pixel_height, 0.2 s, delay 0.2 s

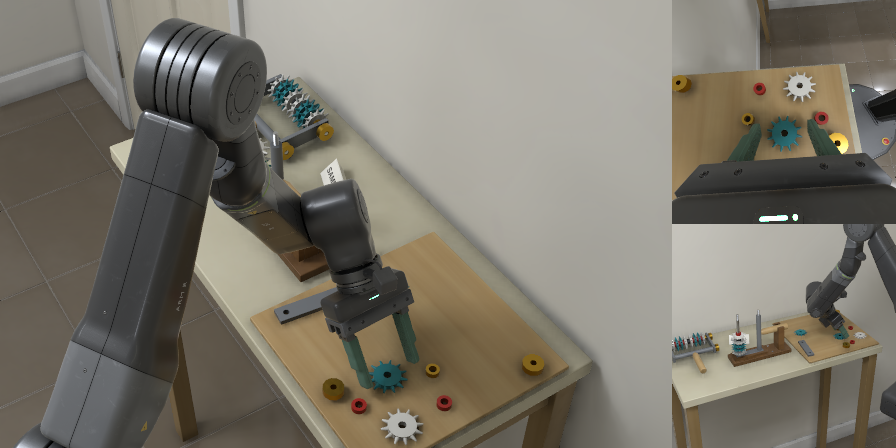R 68 1065 824, 30 84 -46, -83 0 -56, 66. Camera 1102, 0 70 72, 100 0 0

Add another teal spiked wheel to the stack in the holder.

R387370025500500500500
